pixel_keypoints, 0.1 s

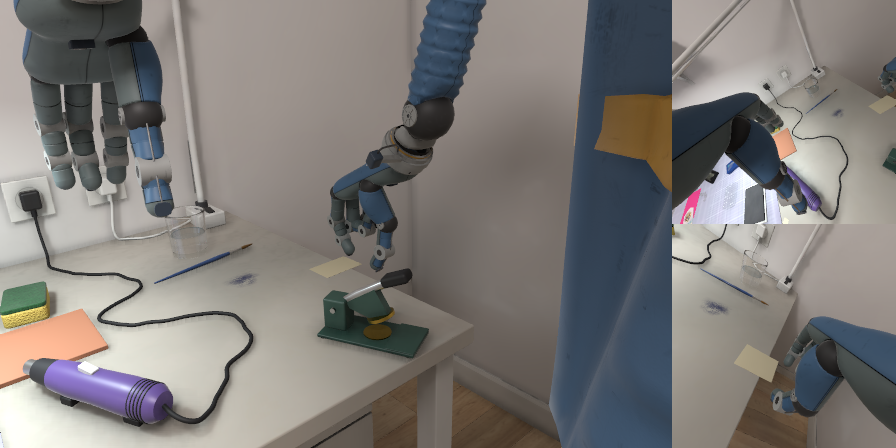R 51 58 1006, 5 94 34, -61 -24 75, 34, tips 28 31 194, 29 114 189, 11 70 119, -18 65 106. L -233 -49 579, 5 94 33, 62 23 -75, 154, tips 26 17 196, 37 -167 198, 7 -168 200, -22 -169 194. Camera 399, -5 -94 -33

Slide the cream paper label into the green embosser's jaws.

R523461501532554504516543499t500503490i501502497m500500502r500500502 L272269500321455500272417500
